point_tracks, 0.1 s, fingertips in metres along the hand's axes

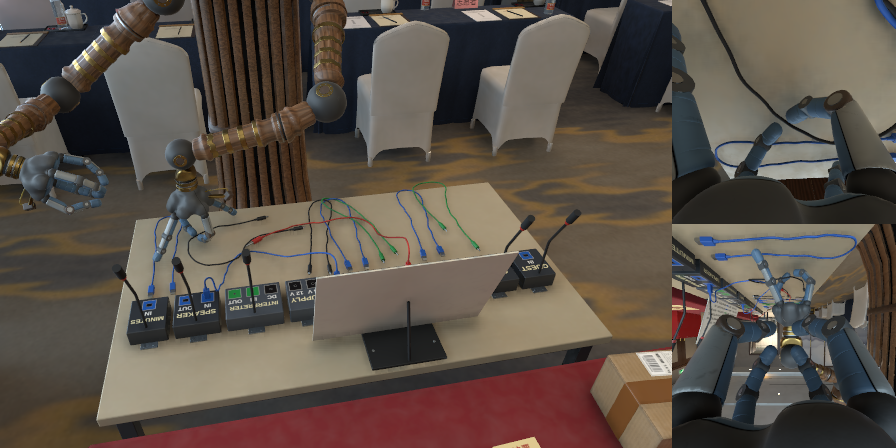R -630 -86 1357, 86 29 42, 20 -95 24, 38, tips 0 -29 179, 29 0 179, 0 29 179, -28 0 179. L -415 40 1535, -1 80 60, 78 38 -50, 15, tips 0 17 163, 144 0 160, 0 -17 163, -141 0 162. Base. Camera 965, 0 -80 -60
0: (47.5, 175.6, 1.306)
1: (93.7, 200.7, 1.350)
2: (100.5, 180.4, 1.364)
3 thumb: (0.000, -0.029, 0.179)
4 index: (0.029, 0.000, 0.179)
5 middle: (0.000, 0.029, 0.179)
6 ring: (-0.028, 0.000, 0.179)
10: (190.0, 203.4, 1.464)
11: (200.3, 238.8, 1.526)
12: (192.9, 234.2, 1.544)
13 thumb: (0.000, 0.017, 0.163)
14 index: (0.144, 0.000, 0.160)
15 middle: (0.000, -0.017, 0.163)
16 ring: (-0.141, 0.000, 0.162)
base: (0.000, 0.000, 0.000)

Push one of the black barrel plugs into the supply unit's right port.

0: (47.6, 175.5, 1.306)
1: (93.8, 200.7, 1.350)
2: (100.6, 180.3, 1.364)
6 ring: (-0.029, 0.000, 0.178)
10: (190.1, 202.5, 1.462)
11: (200.8, 238.2, 1.524)
12: (192.6, 233.2, 1.543)
13 thumb: (0.000, 0.020, 0.163)
14 index: (0.146, 0.000, 0.158)
15 middle: (0.000, -0.020, 0.163)
16 ring: (-0.145, 0.000, 0.158)
